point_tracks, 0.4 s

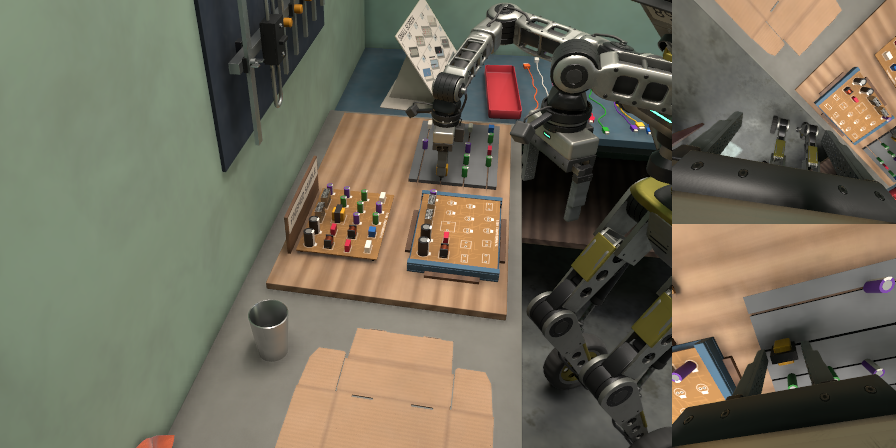R 264 -146 1589, 4 79 61, 22 -60 77, 47. L 335 -51 1008, 3 80 60, -32 -56 76, 110. Base. Camera 905, -3 -80 -60
0: (444.7, 121.0, 1.516)
1: (440.1, 171.4, 1.563)
2: (442.7, 157.1, 1.615)
10: (562.1, 122.7, 0.935)
11: (525.8, 170.1, 1.057)
12: (573.2, 213.6, 0.958)
base: (0.000, 0.000, 0.000)

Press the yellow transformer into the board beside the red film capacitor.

0: (444.7, 121.9, 1.518)
1: (440.8, 167.9, 1.580)
2: (441.9, 162.2, 1.601)
10: (561.9, 122.8, 0.936)
11: (525.7, 170.1, 1.058)
12: (573.0, 213.7, 0.959)
